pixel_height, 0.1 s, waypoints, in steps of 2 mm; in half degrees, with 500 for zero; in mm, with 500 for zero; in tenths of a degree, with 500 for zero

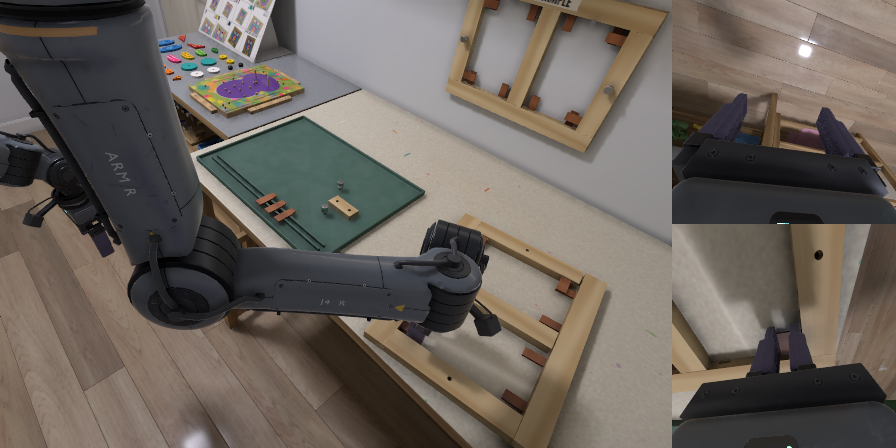R 176 580 343, 0 100 0, -62 0 -79, 18. L -538 701 637, 0 100 0, -75 0 66, 94. Base. Camera 1395, 4 69 72, 100 -6 0

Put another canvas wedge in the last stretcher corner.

R418331407500500500503 L096238347 B500500500
